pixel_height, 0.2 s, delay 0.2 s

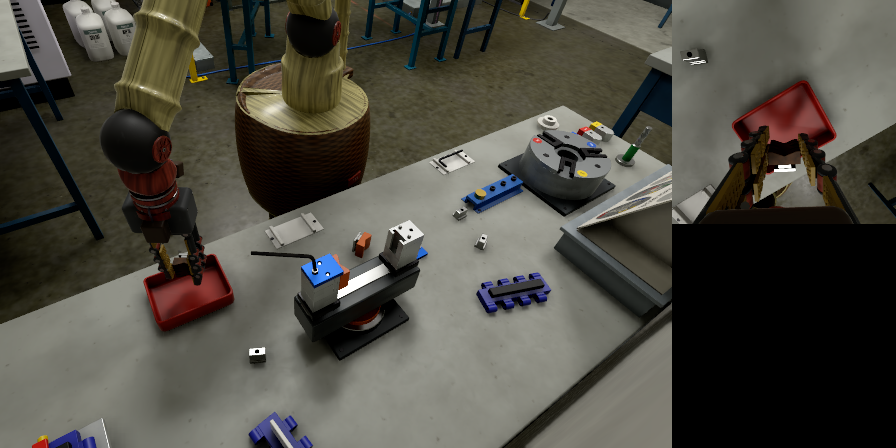R -233 607 437, 1 100 1, -100 1 -3, 39. Camera 692, 5 73 68, 100 -7 0

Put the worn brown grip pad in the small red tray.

R183272077500500501491
